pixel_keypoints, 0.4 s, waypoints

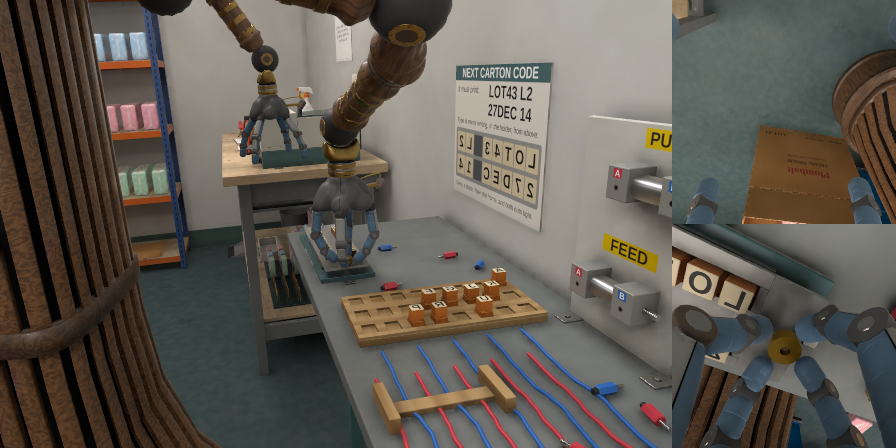R 22 68 1122, 5 96 29, -13 29 -95, 35, tips 0 -27 179, 27 0 179, 0 27 179, -27 0 179. L -201 -227 1610, 5 95 30, 93 7 -37, 195, tips 0 110 179, 110 0 179, 0 -110 179, -110 0 179. Base. Camera 1271, -5 -95 -30

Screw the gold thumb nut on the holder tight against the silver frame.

R506466499510539495507549504t500506500i495500500m500494500r505500500 L433335500 B500500500
